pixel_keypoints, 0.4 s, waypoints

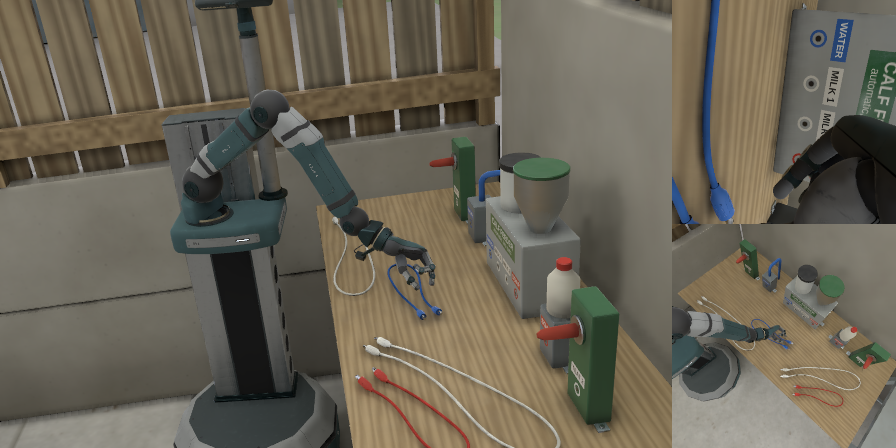R 220 148 1737, 33 84 -42, 93 -24 27, 14, tips 15 27 124, 16 67 125, 6 44 75. Base. Camera 1780, -11 -90 -42

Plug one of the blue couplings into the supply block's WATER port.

R575544496587609496599604495t500500500i500500500m500500500 B500500500
